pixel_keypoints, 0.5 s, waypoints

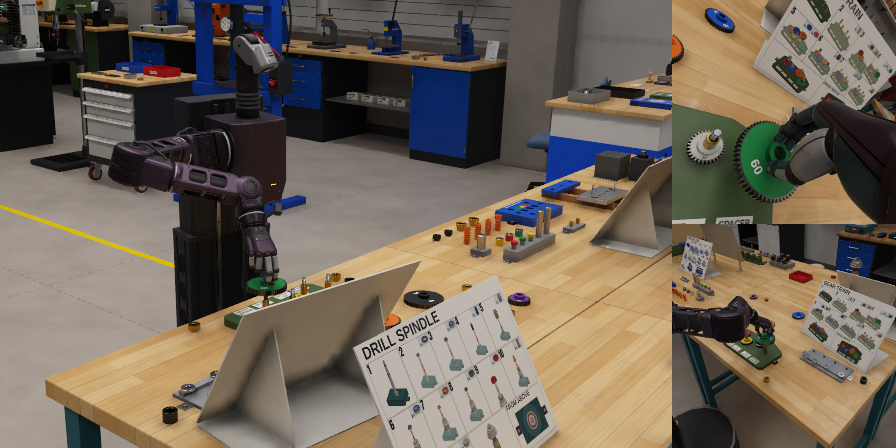R -157 121 1972, -2 96 30, 43 28 -86, 20, tips 13 25 105, 20 57 105, 5 58 106, -8 36 47, -18 35 42. Base. Camera 1671, 2 -96 -29

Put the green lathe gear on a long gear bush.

R429507503428579500431585506t501522492i498489497m500488495r500500500l500500500 B500500500
